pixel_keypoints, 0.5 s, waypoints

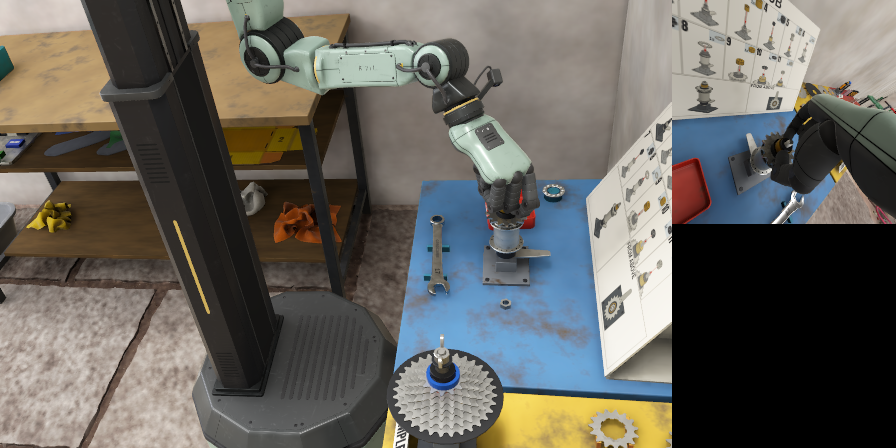R 278 -23 1139, 16 79 59, 49 46 -74, 10, tips 22 36 128, 24 75 131, 8 54 76, -13 51 68. Base. Camera 1679, -14 -77 -62

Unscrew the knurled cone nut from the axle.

R667387497663477493674480504t501510496i502489495m500500500r500501500 B500500500
